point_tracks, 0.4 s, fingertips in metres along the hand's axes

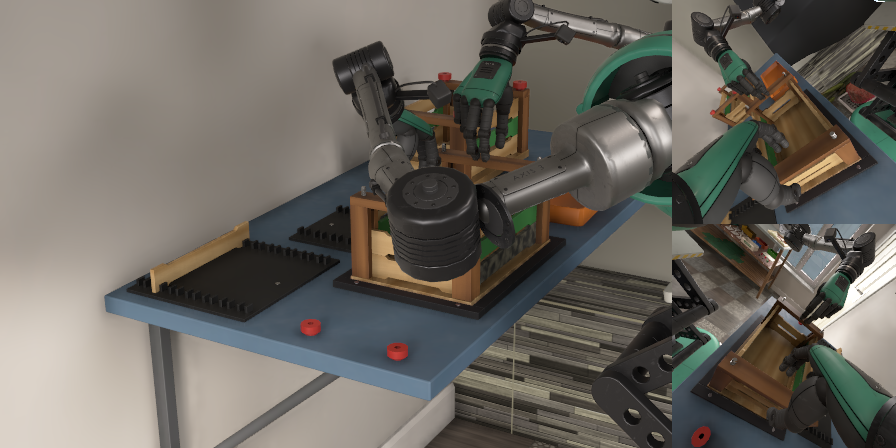R 244 -122 1773, 4 94 34, -54 31 -78, 56, tips 15 11 124, 23 82 125, 7 82 125, -10 40 66, -22 39 60. L 107 -46 1575, 2 94 35, -54 30 -78, 55, tips 15 -12 124, 23 -81 125, 6 -82 125, -10 -40 66, -21 -39 60. Base. Camera 667, -3 -94 -35
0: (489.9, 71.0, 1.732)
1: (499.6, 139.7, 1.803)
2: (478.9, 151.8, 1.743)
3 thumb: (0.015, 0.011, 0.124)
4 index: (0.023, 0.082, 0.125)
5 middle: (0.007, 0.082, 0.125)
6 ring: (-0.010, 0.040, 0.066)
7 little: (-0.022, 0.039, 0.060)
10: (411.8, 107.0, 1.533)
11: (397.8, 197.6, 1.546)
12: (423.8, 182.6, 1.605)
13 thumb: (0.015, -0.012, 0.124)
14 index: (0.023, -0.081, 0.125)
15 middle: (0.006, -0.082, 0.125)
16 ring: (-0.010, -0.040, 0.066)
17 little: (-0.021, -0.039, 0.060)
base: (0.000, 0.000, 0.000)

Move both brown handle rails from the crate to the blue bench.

0: (490.0, 81.7, 1.738)
1: (495.4, 152.5, 1.796)
2: (483.5, 159.5, 1.762)
3 thumb: (0.015, 0.028, 0.124)
4 index: (0.023, 0.067, 0.125)
5 middle: (0.007, 0.067, 0.125)
6 ring: (-0.010, 0.041, 0.066)
7 little: (-0.021, 0.039, 0.060)
10: (413.1, 118.0, 1.540)
11: (404.9, 204.7, 1.566)
12: (419.6, 195.9, 1.599)
13 thumb: (0.015, -0.029, 0.124)
14 index: (0.023, -0.067, 0.125)
15 middle: (0.006, -0.067, 0.125)
16 ring: (-0.010, -0.041, 0.066)
17 little: (-0.021, -0.039, 0.059)
